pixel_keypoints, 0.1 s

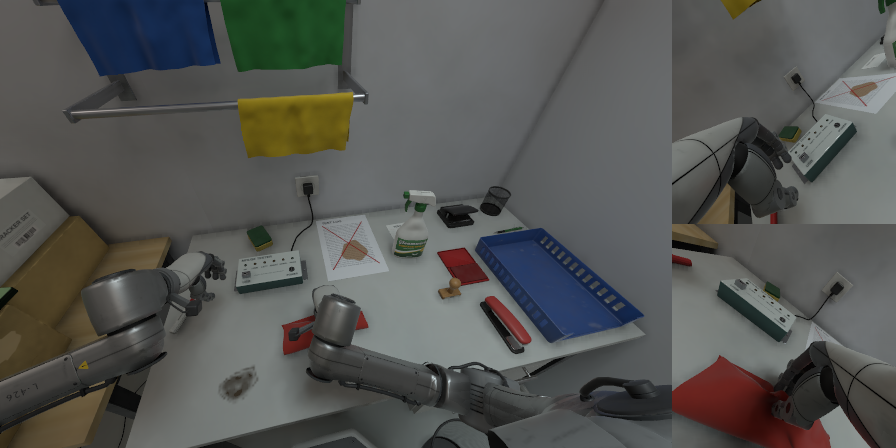R -35 256 674, 1 74 68, -21 -66 72, 10, tips 16 37 135, 25 64 135, 6 64 135, -11 64 132. L -292 148 592, 1 60 80, -6 80 -60, 33, tips 15 -26 134, 25 -76 135, 7 -76 135, -11 -76 131. Base. Head -11 43. Camera 1413, 0 -73 -68

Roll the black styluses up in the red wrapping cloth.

R485591510487638503485617515t499493500i500507500m500508500r500508500 L355555501374608497384573504t500500500i500500500m500500500r500500500 B500500500
